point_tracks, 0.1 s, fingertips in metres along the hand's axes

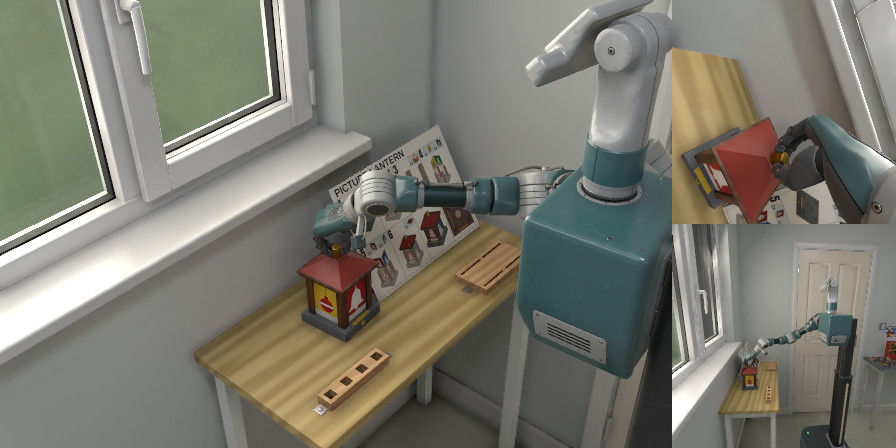R 1 55 1682, 13 58 80, -96 -12 24, 13, tips 15 32 124, 24 60 125, 6 59 125, -10 43 56, -22 41 51. Base. Camera 1192, -5 -82 -57
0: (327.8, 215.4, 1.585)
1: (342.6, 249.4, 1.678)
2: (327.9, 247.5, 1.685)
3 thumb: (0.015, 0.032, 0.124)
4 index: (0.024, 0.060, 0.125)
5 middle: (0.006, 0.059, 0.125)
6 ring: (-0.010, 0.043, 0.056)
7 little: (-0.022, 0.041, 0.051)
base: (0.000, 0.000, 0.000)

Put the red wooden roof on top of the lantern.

0: (329.6, 217.7, 1.590)
1: (340.6, 251.5, 1.684)
2: (331.4, 250.3, 1.688)
3 thumb: (0.017, 0.049, 0.118)
4 index: (0.022, 0.051, 0.122)
5 middle: (0.006, 0.051, 0.122)
6 ring: (-0.010, 0.042, 0.056)
7 little: (-0.021, 0.041, 0.051)
